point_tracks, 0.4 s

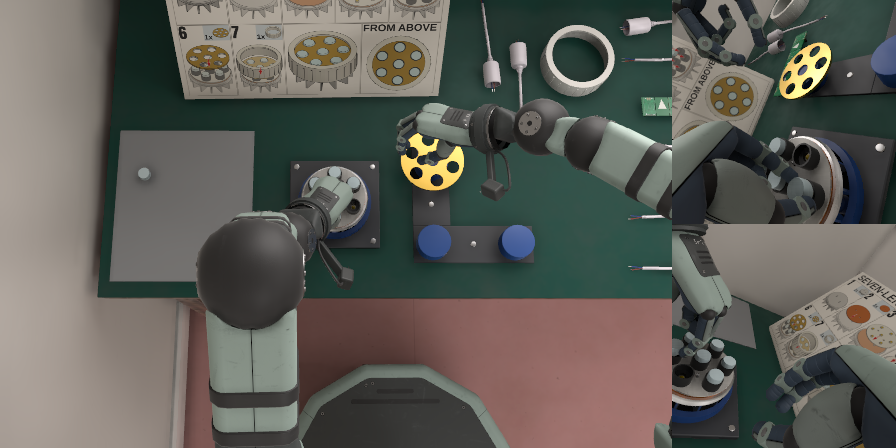R 113 -103 1026, -33 37 87, -81 -58 -6, 17, tips 12 25 104, 20 55 105, 5 55 105, -9 34 55. L -2 -14 1063, -1 23 97, -50 84 -20, 7, tips 13 -25 104, 13 -53 105, 6 -37 57, -8 -35 50. Base. Camera 1106, 1 -23 -97
0: (452.9, 109.7, 0.922)
1: (423.7, 159.3, 1.027)
2: (402.9, 144.1, 1.025)
3: (0.012, 0.025, 0.104)
4: (0.020, 0.055, 0.105)
5: (0.005, 0.055, 0.105)
6: (-0.009, 0.034, 0.055)
10: (334.2, 191.4, 0.946)
11: (329.3, 220.8, 1.060)
12: (338.2, 205.8, 1.066)
13: (0.013, -0.025, 0.104)
14: (0.013, -0.053, 0.105)
15: (0.006, -0.037, 0.057)
16: (-0.008, -0.035, 0.050)
base: (0.000, 0.000, 0.000)

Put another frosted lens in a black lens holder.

0: (452.8, 109.8, 0.922)
1: (423.8, 159.5, 1.027)
2: (402.8, 144.2, 1.025)
3: (0.012, 0.024, 0.104)
5: (0.005, 0.054, 0.105)
10: (334.2, 192.2, 0.951)
11: (329.1, 221.8, 1.065)
12: (338.5, 206.0, 1.070)
13: (0.013, -0.024, 0.105)
14: (0.013, -0.055, 0.105)
15: (0.006, -0.037, 0.058)
16: (-0.008, -0.034, 0.051)
